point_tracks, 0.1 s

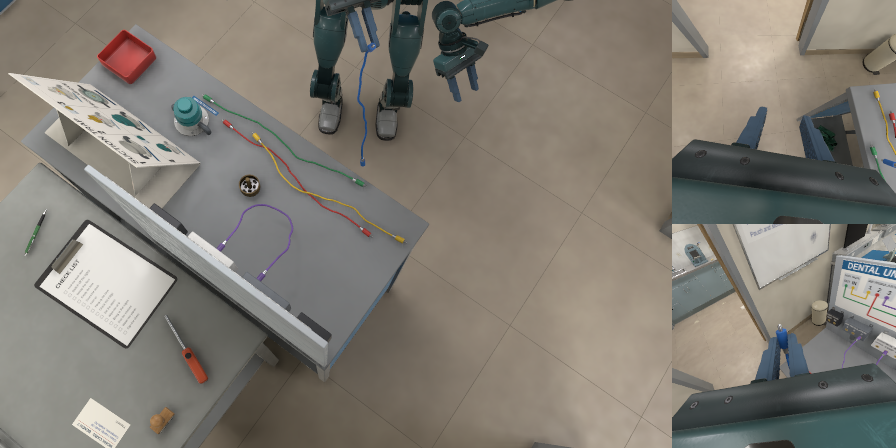R 63 -344 1139, 31 94 16, -93 33 -13, 13. L 336 -344 1549, 35 71 61, -81 56 -18, 47. Base. Camera 2431, 2 -30 -95
0: (348.5, -20.5, 1.120)
1: (375.8, 40.0, 1.141)
2: (360.0, 45.0, 1.137)
10: (454.0, 49.1, 1.476)
11: (454.7, 96.9, 1.543)
12: (474.6, 83.6, 1.555)
base: (0.000, 0.000, 0.000)

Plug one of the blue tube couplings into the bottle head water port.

0: (348.5, -16.7, 1.119)
1: (373.7, 44.2, 1.138)
2: (363.8, 47.5, 1.135)
10: (454.1, 49.0, 1.476)
11: (454.8, 96.8, 1.543)
12: (474.7, 83.5, 1.555)
